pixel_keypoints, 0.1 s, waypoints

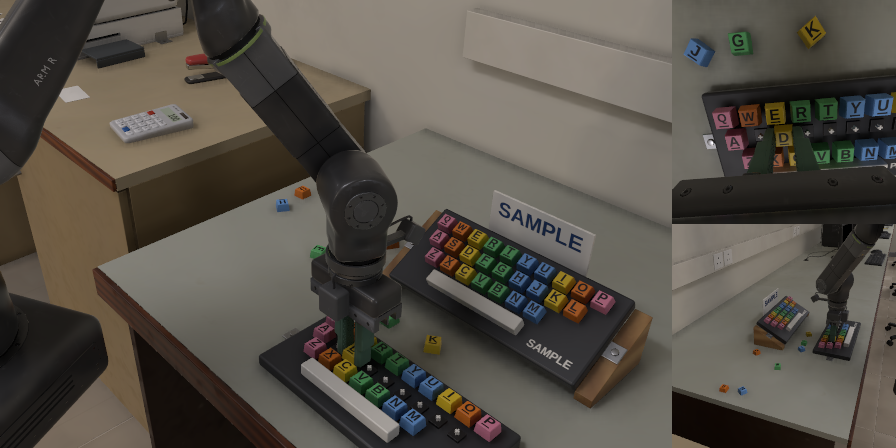R 23 158 912, 0 85 53, 67 39 -62, 20. Base. Camera 654, 0 -85 -53

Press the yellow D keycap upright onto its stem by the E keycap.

R517573502511682495522694509 B500500500
